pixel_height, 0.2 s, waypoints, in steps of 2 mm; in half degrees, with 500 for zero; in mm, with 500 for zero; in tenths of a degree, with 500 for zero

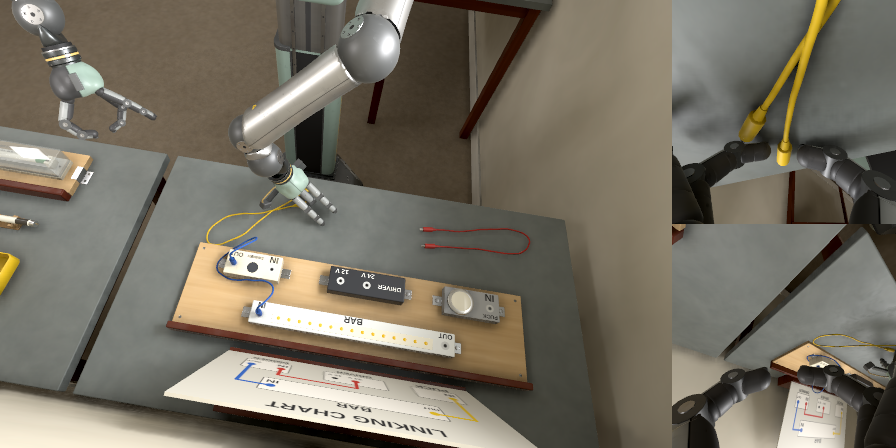R -464 658 540, 24 84 -49, 82 10 57, 22, tips 0 -21 129, 23 103 129, 0 19 131, -23 103 129. L -31 860 534, 34 91 22, -65 6 76, 22, tips 0 20 128, 23 -103 129, 0 -19 131, -23 -102 129. Base. Camera 1722, 6 89 46, 100 -6 0

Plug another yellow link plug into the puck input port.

R105134531501499500501t500499500i500500500m500500500r500500500 L304192430500499500499t500500502i500500500m500502500r500500500 B500500500
